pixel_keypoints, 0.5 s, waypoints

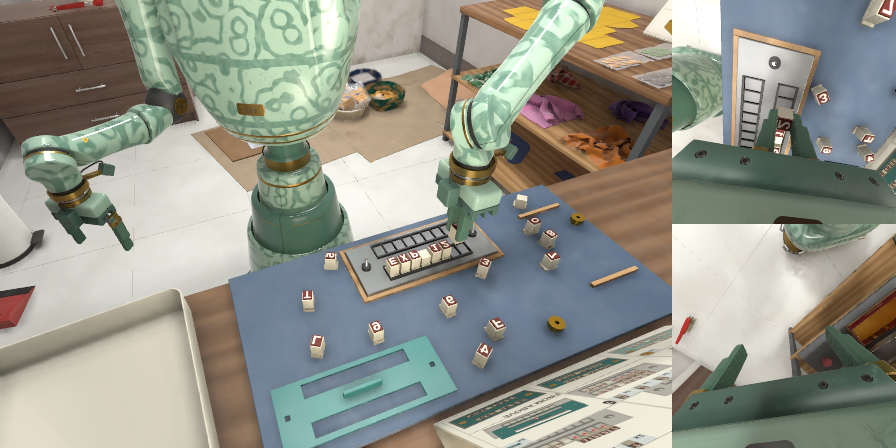R -504 36 850, 5 73 69, 97 11 -19, 110. L 217 9 701, 5 73 69, 33 63 -70, 19. Base. Camera 585, -5 -73 -69

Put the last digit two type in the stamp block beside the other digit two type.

L629433511623521513613504506 B500500500
